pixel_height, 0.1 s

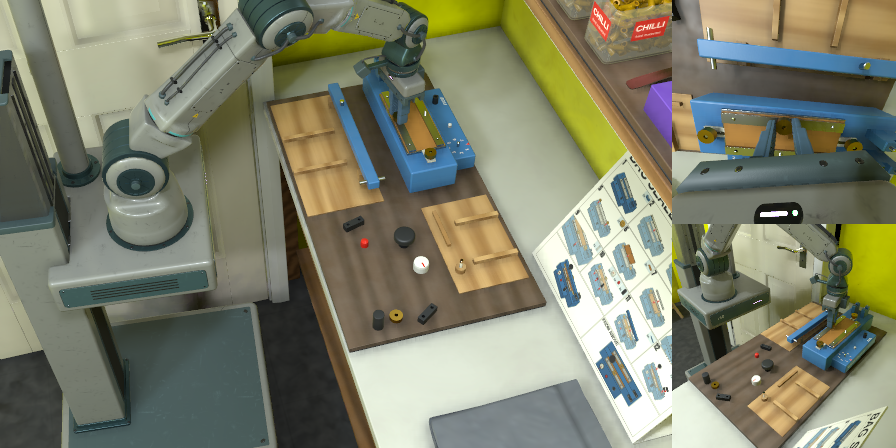R 125 1276 1392, -1 100 0, -44 0 90, 22. Camera 1383, 0 76 65, 100 0 0

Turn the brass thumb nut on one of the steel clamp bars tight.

R398112107500557500478
